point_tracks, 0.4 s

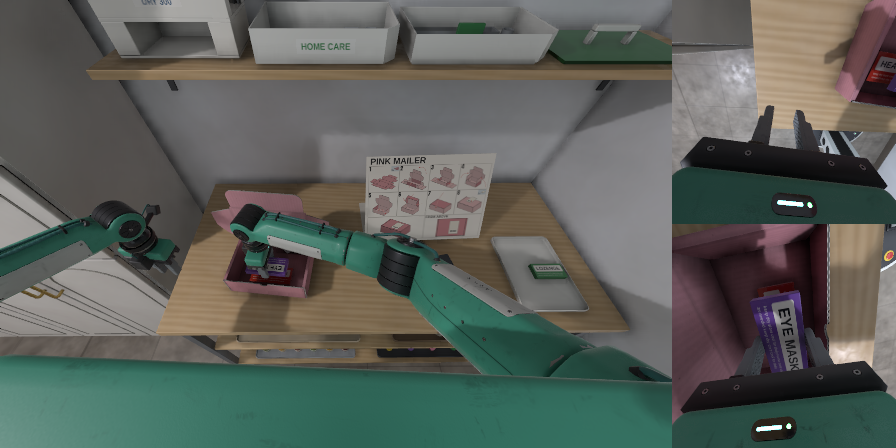R -207 125 781, -1 62 79, -9 78 -61, 54. L -454 123 703, 0 62 79, 99 10 -8, 28. Base. Head 2 52. Camera 779, 0 -61 -79
0: (257.7, 242.2, 0.687)
1: (269.8, 253.8, 0.804)
2: (263.6, 275.3, 0.759)
10: (143.0, 243.6, 0.608)
11: (177.1, 269.0, 0.701)
12: (160.4, 267.1, 0.705)
base: (0.000, 0.000, 0.000)
head: (0.038, 0.909)

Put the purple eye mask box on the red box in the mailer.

0: (262.0, 251.6, 0.724)
1: (272.9, 261.5, 0.841)
2: (267.3, 282.0, 0.797)
10: (143.1, 243.6, 0.608)
11: (177.3, 269.0, 0.700)
12: (160.5, 267.1, 0.704)
head: (0.039, 0.908)
